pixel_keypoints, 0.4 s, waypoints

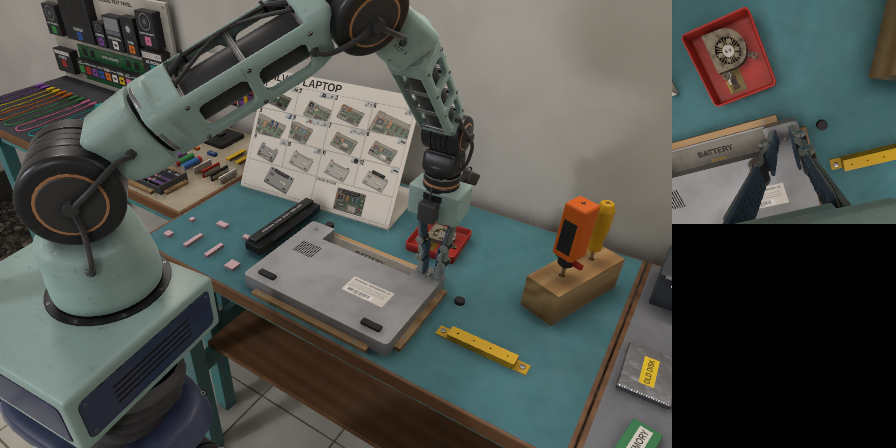R 184 80 1045, 1 82 57, 81 33 -49, 20. Base. Camera 709, -2 -83 -56

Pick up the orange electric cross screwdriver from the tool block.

R617459461589529476632554451 B500500500
